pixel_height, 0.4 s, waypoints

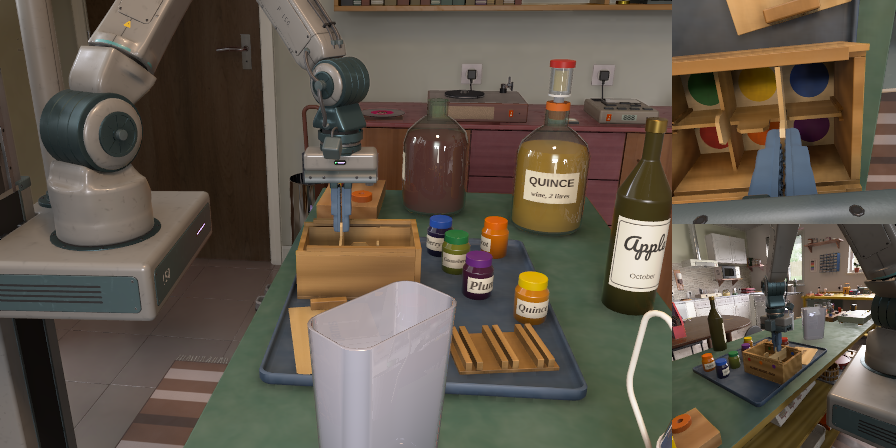R 6 356 968, 1 100 0, -100 1 5, 2. Camera 466, 0 35 94, 100 1 0

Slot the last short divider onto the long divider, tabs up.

R341236087500500500498
